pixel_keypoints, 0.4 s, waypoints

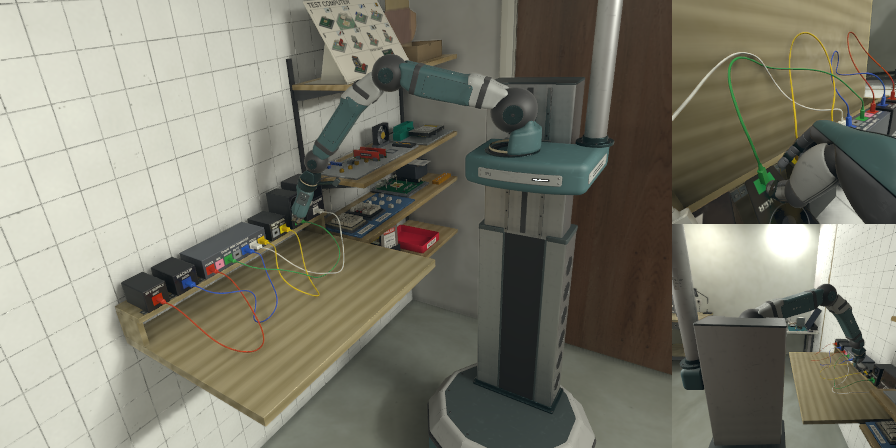R -124 -28 1663, -17 32 93, -37 86 -36, 10, tips 15 28 124, 15 66 126, 7 42 72. Base. Camera 1589, -11 -91 -40

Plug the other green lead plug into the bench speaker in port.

R475445458473461461471469463t501501500i500500499m500500501 B500500500
